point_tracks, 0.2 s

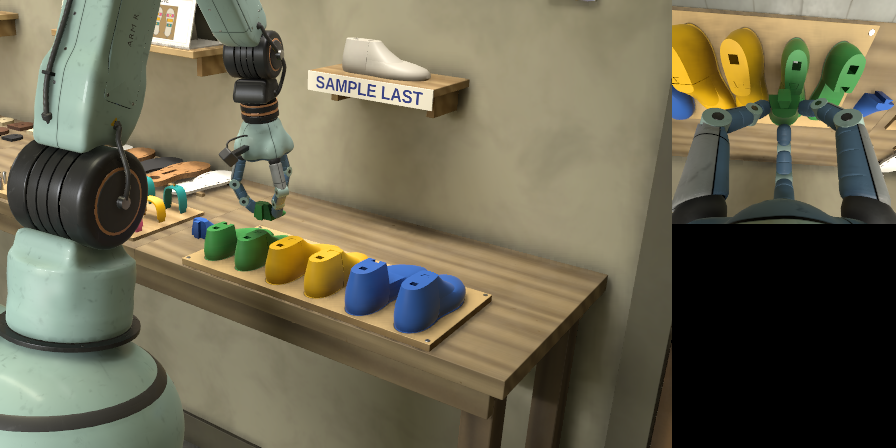R -110 -33 1324, 6 90 43, -47 -35 81, 30, tips 0 -26 146, 22 13 146, -15 9 144. Base. Camera 552, 3 -94 -35
0: (261.6, 134.6, 1.273)
1: (275.3, 208.1, 1.304)
2: (263.1, 198.1, 1.344)
3: (0.000, -0.026, 0.146)
4: (0.022, 0.013, 0.146)
5: (-0.015, 0.009, 0.144)
base: (0.000, 0.000, 0.000)

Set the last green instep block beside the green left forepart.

0: (241.9, 132.3, 1.306)
1: (252.8, 202.5, 1.345)
2: (245.3, 195.3, 1.373)
3: (0.000, -0.020, 0.144)
4: (0.017, 0.006, 0.143)
5: (-0.015, 0.009, 0.143)
